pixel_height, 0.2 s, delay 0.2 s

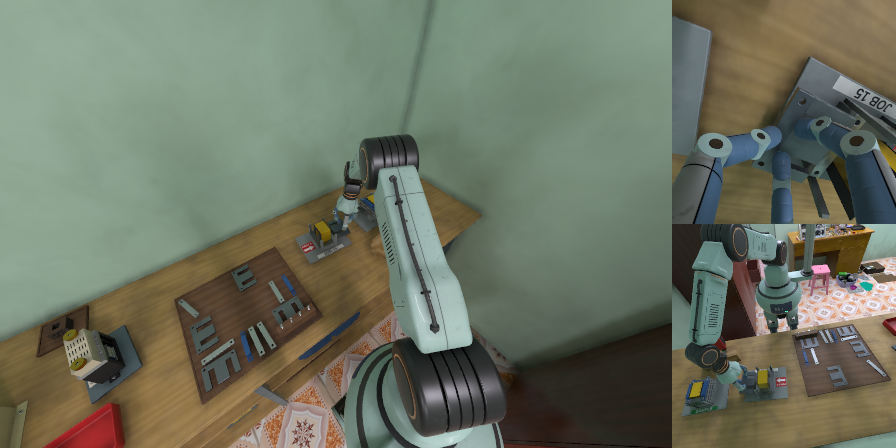R 33 707 656, -14 99 -7, -88 -16 -45, 20, tips 0 -11 145, 18 8 147, -20 9 147. Base. Camera 768, 0 73 68, 100 0 0

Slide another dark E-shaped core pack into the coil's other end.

R341223064499502501485t500513493i476489485m524489486
